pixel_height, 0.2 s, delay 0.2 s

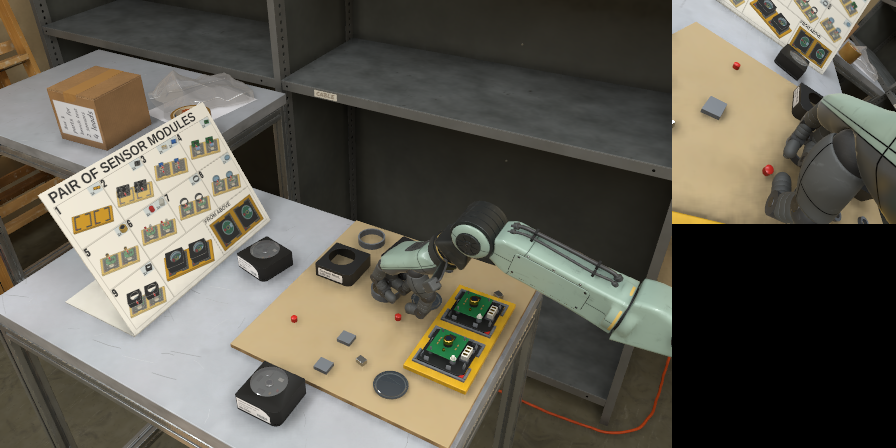R 92 799 860, -2 100 2, -72 -3 70, 10, tips 22 35 129, 24 77 131, 8 52 89, -14 49 80. Base. Camera 829, -2 58 82, 100 3 0

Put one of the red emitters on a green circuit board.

R398310026500500500498t500501500i500498499m500500500r500500500
